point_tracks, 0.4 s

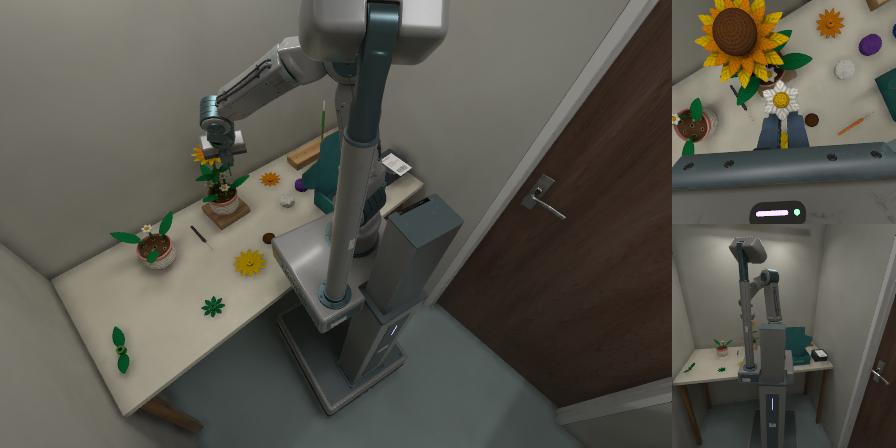R -315 -180 985, -18 31 93, 94 -23 26, 7. Base. Camera 1019, 8 -60 -79
0: (221.3, 138.8, 0.873)
1: (222.1, 161.9, 0.981)
2: (231.5, 160.3, 0.988)
base: (0.000, 0.000, 0.000)

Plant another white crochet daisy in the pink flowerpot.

0: (181.1, 166.6, 0.850)
1: (188.1, 184.3, 0.962)
2: (196.9, 183.2, 0.967)
